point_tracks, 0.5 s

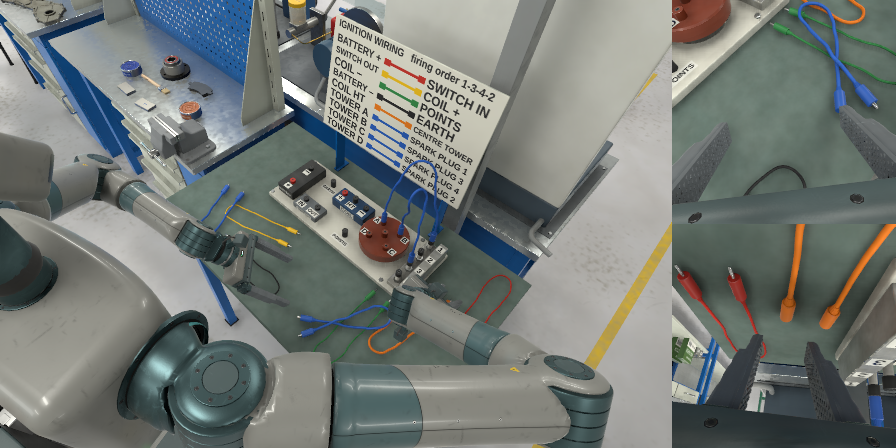R 288 185 1045, 55 7 83, -62 -63 47, 46. L -132 145 1063, 70 43 57, 0 80 -60, 120. Base. Camera 1005, 1 -61 -80
0: (430.6, 299.5, 0.945)
1: (457.4, 304.7, 1.029)
2: (437.8, 286.3, 1.060)
10: (246.1, 261.4, 0.994)
11: (282.2, 303.2, 1.021)
12: (286.0, 255.9, 1.105)
base: (0.000, 0.000, 0.000)

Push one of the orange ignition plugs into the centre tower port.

0: (429.4, 303.9, 0.964)
1: (453.0, 307.2, 1.052)
2: (438.4, 293.3, 1.075)
